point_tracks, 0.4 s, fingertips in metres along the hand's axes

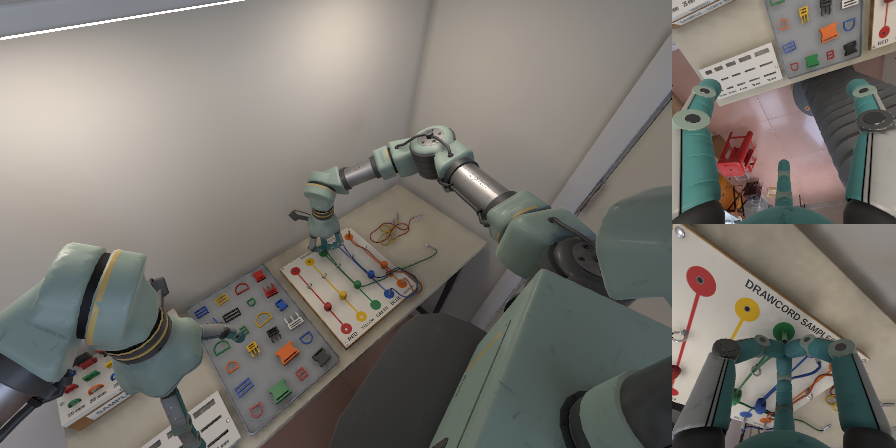R -34 73 939, 1 69 73, 71 -51 48, 0, tips 0 -7 134, 7 5 134, -7 4 134. L -204 223 433, 1 69 73, 62 -57 54, 142, tips 0 82 147, 71 -41 147, -71 -41 147. Base. Camera 1537, -1 -69 -73
0: (322.4, 219.6, 0.851)
1: (321.5, 248.5, 0.934)
2: (326.2, 244.9, 0.943)
3 thumb: (0.000, -0.007, 0.134)
4 index: (0.007, 0.005, 0.134)
5 middle: (-0.007, 0.004, 0.134)
10: (154.7, 346.4, 0.346)
11: (236.7, 335.7, 0.477)
12: (136.2, 433.3, 0.390)
13 thumb: (0.000, 0.082, 0.147)
14 index: (0.071, -0.041, 0.147)
15 middle: (-0.071, -0.041, 0.147)
base: (0.000, 0.000, 0.000)

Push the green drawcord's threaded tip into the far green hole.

0: (322.3, 218.9, 0.848)
1: (321.3, 247.9, 0.931)
2: (326.1, 244.4, 0.940)
3 thumb: (0.000, -0.005, 0.131)
4 index: (0.004, 0.002, 0.130)
5 middle: (-0.003, 0.002, 0.130)
10: (154.7, 346.3, 0.346)
11: (236.7, 335.7, 0.477)
12: (136.2, 433.3, 0.390)
